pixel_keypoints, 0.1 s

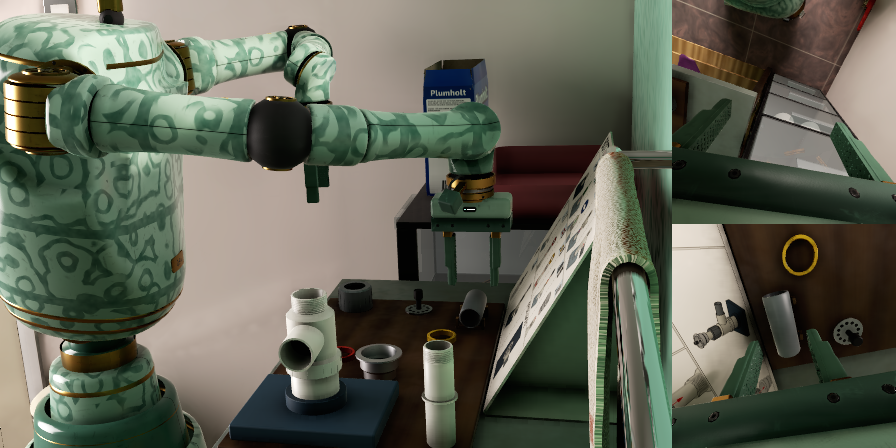R 200 76 1332, 6 96 26, -97 -1 26, 50. L -31 -64 1628, 6 96 26, 14 -27 95, 110. Base. Camera 514, -6 -96 -26

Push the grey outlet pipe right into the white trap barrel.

R634467501659586502612584502 L477345500487433500476458500 B500500500
